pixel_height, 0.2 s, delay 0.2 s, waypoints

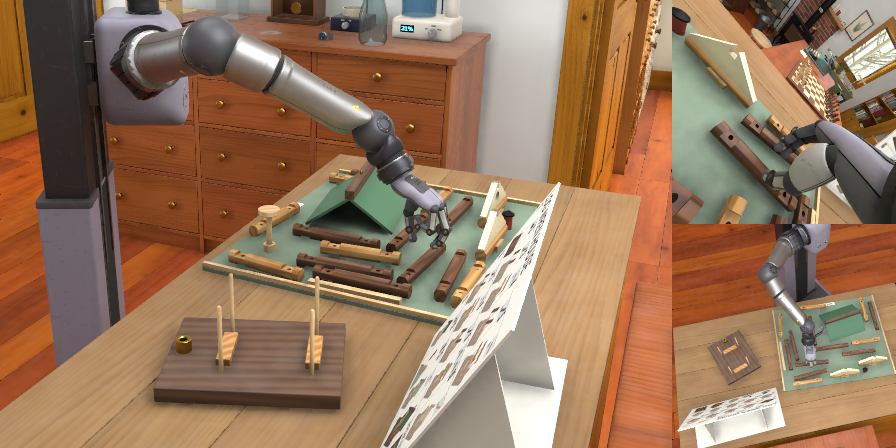R 160 577 1339, 0 100 0, 88 0 -48, 27, tips 13 20 105, 20 59 105, 5 59 105, -8 34 56. Base. Camera 643, 1 38 92, 100 -2 0

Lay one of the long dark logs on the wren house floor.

R423248047499500499501t500500500i500499500m500500500r500500500 B500500500
